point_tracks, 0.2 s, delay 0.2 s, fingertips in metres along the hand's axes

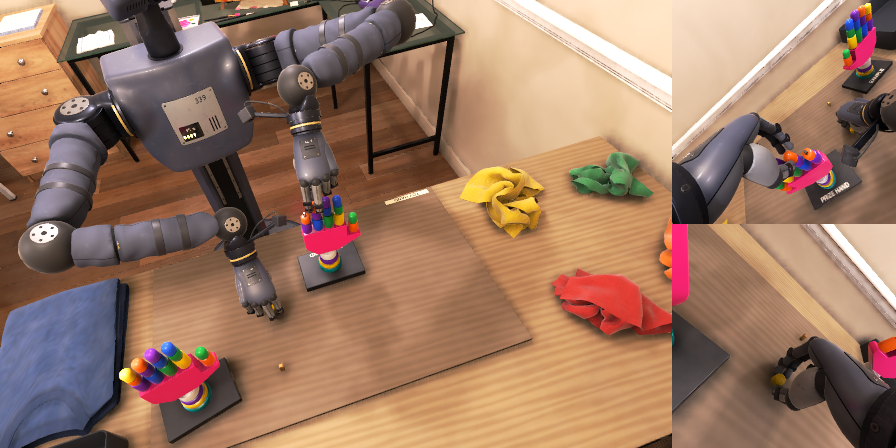R -145 191 875, 13 66 74, 40 65 -65, 15, tips 15 31 124, 24 61 126, 7 61 125, -10 40 66, -21 39 60. L -46 -45 762, 10 68 73, -20 -70 68, 16, tips 15 -31 124, 25 -61 125, 7 -62 126, -10 -43 56, -22 -42 51. Base. Camera 811, -10 -63 -77
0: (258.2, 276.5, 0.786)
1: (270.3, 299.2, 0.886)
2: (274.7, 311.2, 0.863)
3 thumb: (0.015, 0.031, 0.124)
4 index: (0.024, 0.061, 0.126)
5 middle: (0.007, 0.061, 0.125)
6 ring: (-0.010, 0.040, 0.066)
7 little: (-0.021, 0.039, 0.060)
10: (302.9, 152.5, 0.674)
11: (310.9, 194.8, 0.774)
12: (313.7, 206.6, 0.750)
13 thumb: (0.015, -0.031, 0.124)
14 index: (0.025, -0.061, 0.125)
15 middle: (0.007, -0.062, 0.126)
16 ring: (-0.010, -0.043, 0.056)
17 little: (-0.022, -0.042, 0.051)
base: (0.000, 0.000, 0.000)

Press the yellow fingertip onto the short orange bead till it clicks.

0: (258.0, 276.5, 0.786)
1: (271.2, 301.8, 0.881)
2: (273.7, 308.6, 0.868)
3 thumb: (0.016, 0.040, 0.122)
4 index: (0.022, 0.054, 0.124)
5 middle: (0.006, 0.056, 0.124)
6 ring: (-0.010, 0.040, 0.063)
7 little: (-0.021, 0.039, 0.057)
10: (319.0, 131.8, 0.633)
11: (323.4, 171.9, 0.748)
12: (331.0, 198.9, 0.694)
13 thumb: (0.015, -0.009, 0.125)
14 index: (0.024, -0.085, 0.125)
15 middle: (0.007, -0.085, 0.125)
16 ring: (-0.010, -0.041, 0.062)
17 little: (-0.022, -0.040, 0.055)
